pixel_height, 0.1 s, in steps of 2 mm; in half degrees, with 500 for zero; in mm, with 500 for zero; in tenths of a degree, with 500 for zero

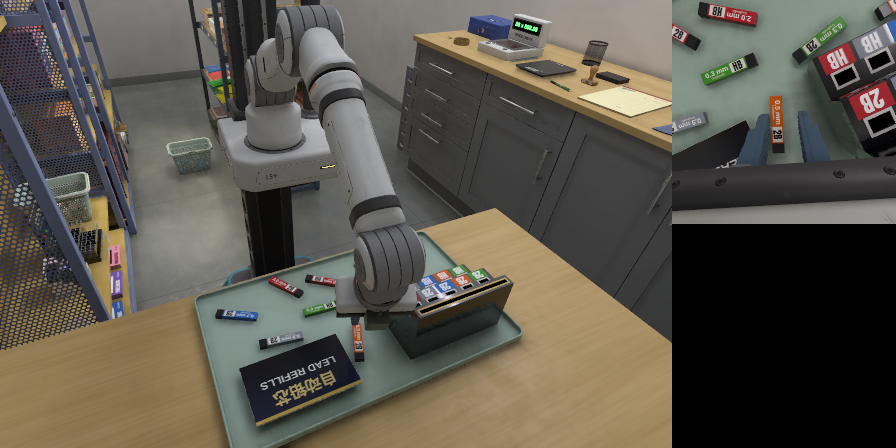R 63 531 442, -3 93 37, 100 1 7, 27. Base. Camera 1460, 1 61 79, 100 -2 0

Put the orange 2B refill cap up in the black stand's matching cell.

R364329458500502500500
